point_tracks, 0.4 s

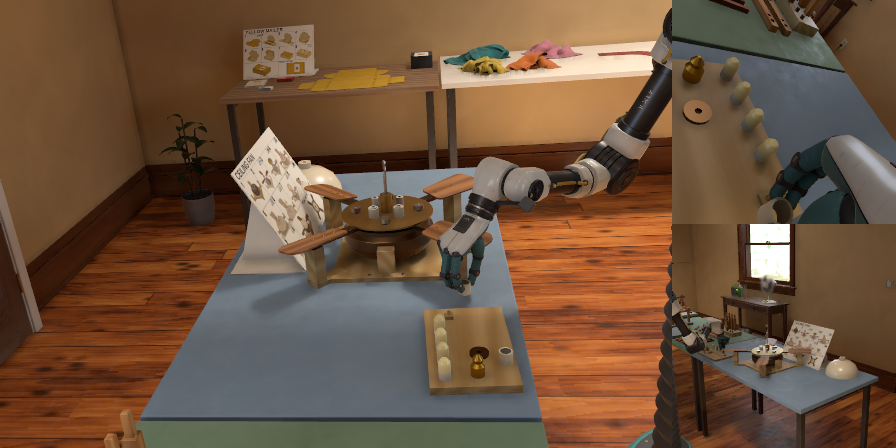R 261 118 1433, 9 92 38, -83 28 -48, 18, tips 15 31 124, 23 64 125, 6 63 125, -10 42 56, -22 42 51. Base. Camera 1524, -9 -92 -38
0: (462.5, 227.0, 1.388)
1: (470.7, 278.5, 1.442)
2: (456.7, 284.4, 1.424)
3: (0.015, 0.031, 0.124)
4: (0.023, 0.064, 0.125)
5: (0.006, 0.063, 0.125)
6: (-0.010, 0.042, 0.056)
7: (-0.022, 0.042, 0.051)
base: (0.000, 0.000, 0.000)

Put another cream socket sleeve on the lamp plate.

0: (462.1, 226.7, 1.390)
1: (467.6, 279.3, 1.441)
2: (459.0, 282.9, 1.430)
3: (0.016, 0.040, 0.121)
4: (0.022, 0.058, 0.123)
5: (0.006, 0.059, 0.123)
6: (-0.011, 0.042, 0.056)
base: (-0.005, -0.009, 0.002)
